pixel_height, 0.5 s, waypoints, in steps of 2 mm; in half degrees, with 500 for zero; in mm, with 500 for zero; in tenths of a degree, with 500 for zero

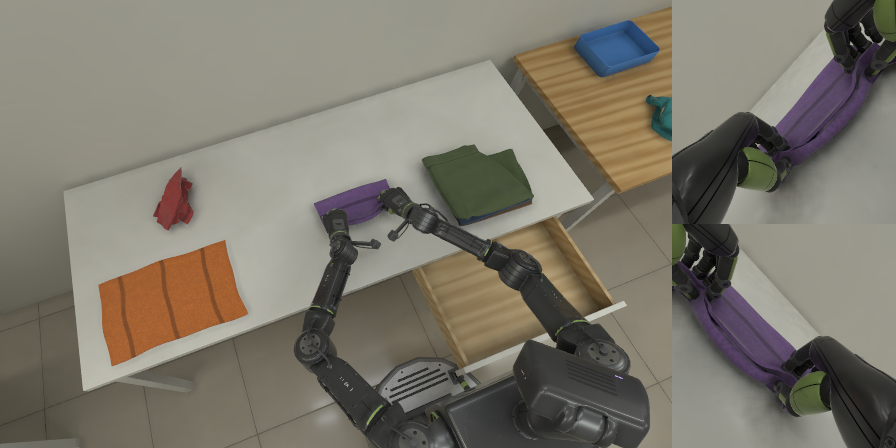R 141 1248 659, -14 94 31, -58 -33 74, 0, tips 19 47 120, 19 63 126, 4 58 124, -13 54 121, -28 55 109. L -19 1248 593, -12 94 33, 8 34 -94, 0, tips 15 -48 120, 20 -64 126, 3 -61 126, -12 -54 122, -27 -55 109. Base. Camera 2066, -2 90 43, 100 2 0

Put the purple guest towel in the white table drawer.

R389191467493500497500t501528483i500472488m501489495r500500500l500500500 L339210467492499497500t506473484i500528489m502515493r500501500l500500500 B500500500
